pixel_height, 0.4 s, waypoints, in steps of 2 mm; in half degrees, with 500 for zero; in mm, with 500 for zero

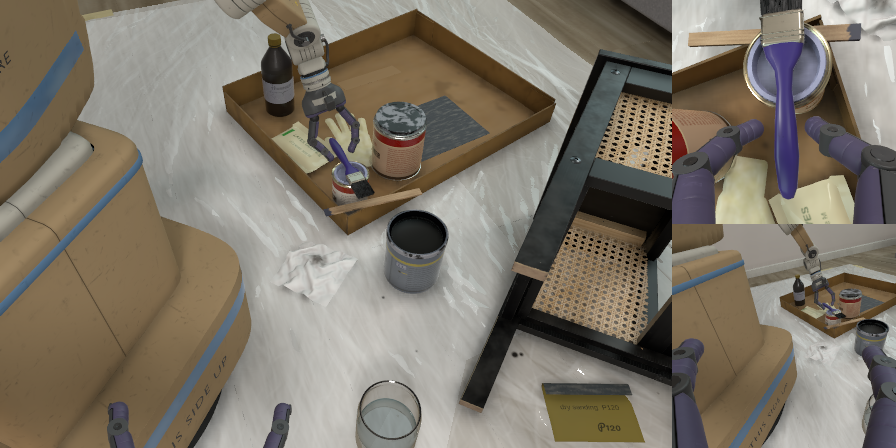R -121 504 208, -11 20 97, 98 18 7, 126, tips 0 -74 146, 0 74 147. L 11 815 934, 31 88 -36, -91 17 -38, 33, tips 0 25 146, 0 -25 146. Camera 942, 0 75 66, 100 0 0

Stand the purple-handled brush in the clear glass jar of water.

R202417219500500500500 L339150063499500500498t500497500i500502500
